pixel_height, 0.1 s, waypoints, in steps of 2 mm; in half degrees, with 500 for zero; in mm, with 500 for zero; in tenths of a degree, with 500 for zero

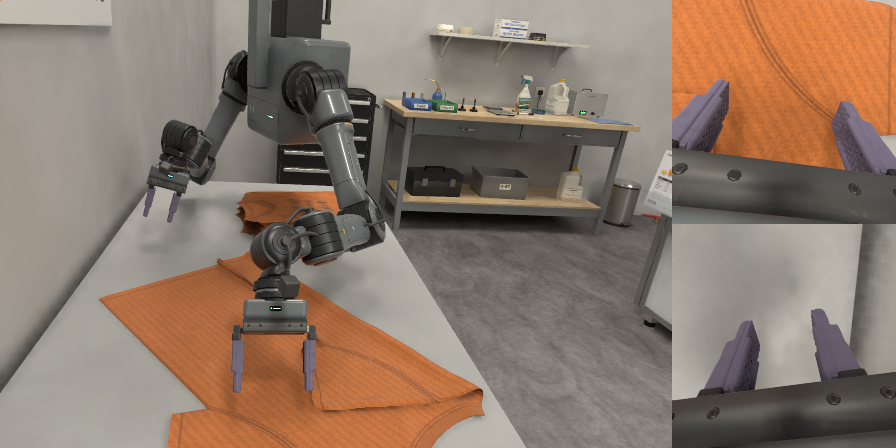R -420 466 1231, -24 95 -20, -93 -28 -25, 49. L -53 491 625, 8 79 -61, -99 0 -13, 94. Base. Camera 1344, 3 35 94, 100 -8 0

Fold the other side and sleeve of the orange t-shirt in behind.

R158216435501500499500 L272387423500502500500 B500500500
